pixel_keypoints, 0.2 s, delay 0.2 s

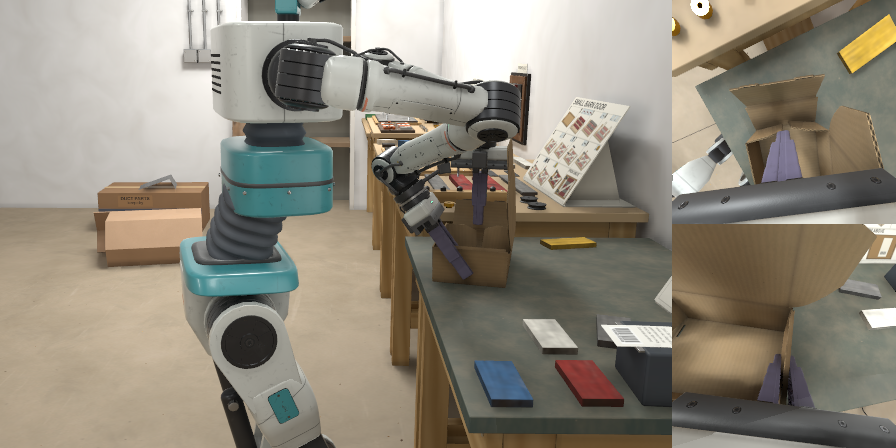R 260 92 1406, 58 81 2, -28 22 -93, 11. L 325 -12 1599, 0 97 23, 96 6 -27, 0. Base. Camera 1225, 0 -97 -23

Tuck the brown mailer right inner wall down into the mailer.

R593494500628564498627569502 L645400468647482462638481464 B500500500
